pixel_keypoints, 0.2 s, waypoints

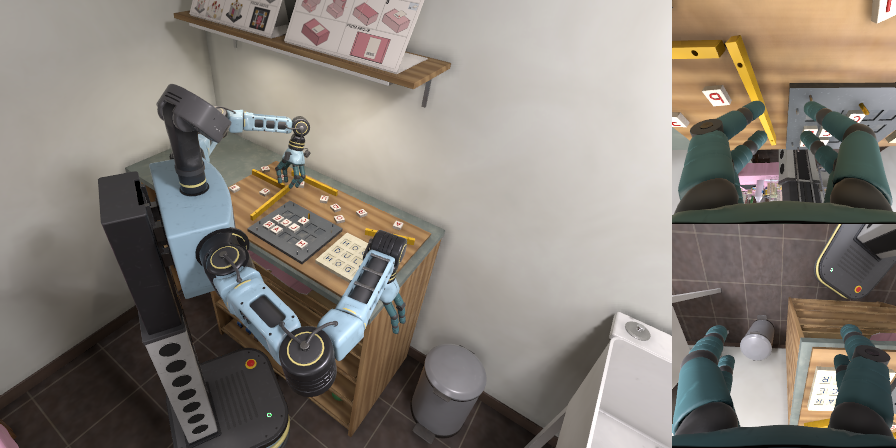R 102 222 1001, -5 77 64, -83 -39 40, 112, tips 19 -66 131, 19 66 131, -19 66 131, -19 -66 131. L -185 -163 1538, -24 90 35, 80 39 -46, 39, tips 19 28 131, 19 -27 131, -19 -27 131, -19 27 131. Base. Camera 967, 5 -77 -64

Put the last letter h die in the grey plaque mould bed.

R545581500t500500500i500500500m500500500r500500500 L450376564449421565441415561t500500500i500500500m500500500r500500500 B500500500
